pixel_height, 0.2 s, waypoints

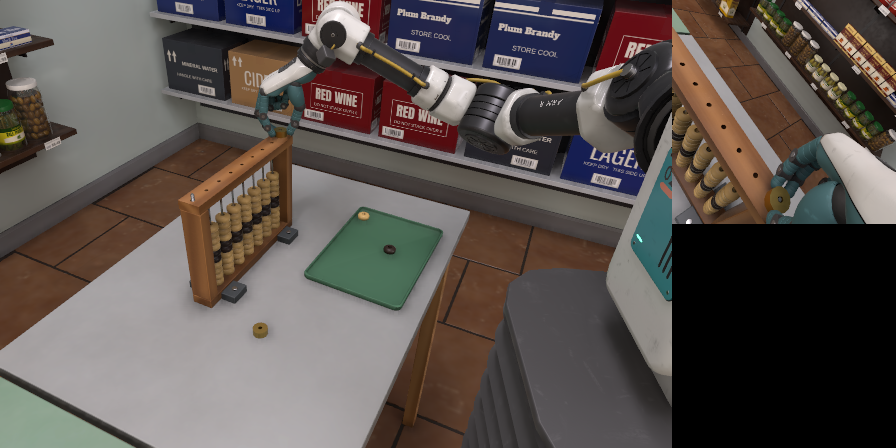R -88 421 935, 1 100 -1, -100 1 2, 18, tips 14 31 124, 24 64 126, 6 64 125, -10 40 63, -21 39 56. Base. Camera 650, 3 57 82, 100 -4 0

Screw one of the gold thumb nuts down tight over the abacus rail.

R280129228500553500485t502511497i498492497m500493497r500500498l501500499 B500500500
